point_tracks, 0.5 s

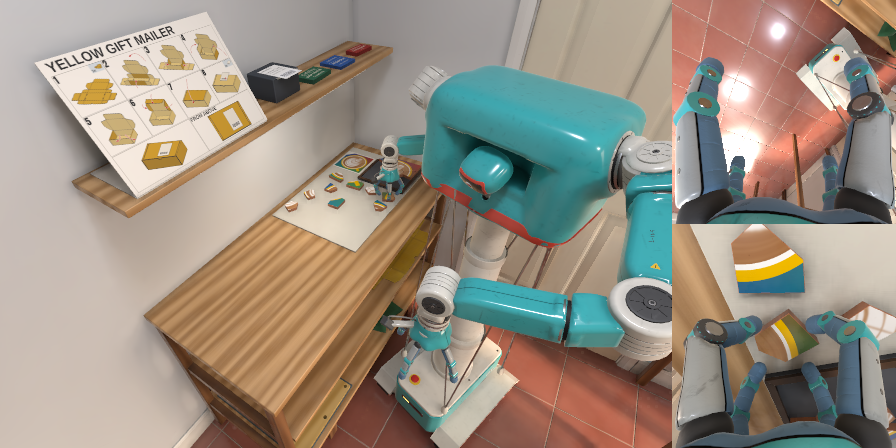R 216 -129 1545, 5 75 66, 4 -67 75, 58, tips 0 -35 123, 35 0 123, 0 36 123, -35 0 123. L 194 279 810, 5 75 66, -63 -49 60, 126, tips 0 73 123, 73 0 123, 0 -73 123, -73 0 123. Base. Camera 1797, -5 -75 -66
0: (388.7, 167.1, 1.465)
1: (388.0, 197.4, 1.516)
2: (386.8, 186.1, 1.574)
3: (0.000, -0.035, 0.123)
4: (0.035, 0.000, 0.123)
5: (0.000, 0.036, 0.123)
6: (-0.035, 0.000, 0.123)
10: (431.7, 320.4, 0.730)
11: (399.9, 329.9, 0.853)
12: (452.7, 377.1, 0.766)
13: (0.000, 0.073, 0.123)
14: (0.073, 0.000, 0.123)
15: (0.000, -0.073, 0.123)
16: (-0.073, 0.000, 0.123)
base: (0.000, 0.000, 0.000)

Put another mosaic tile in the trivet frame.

0: (388.7, 169.6, 1.474)
1: (388.0, 199.7, 1.525)
2: (386.8, 188.3, 1.583)
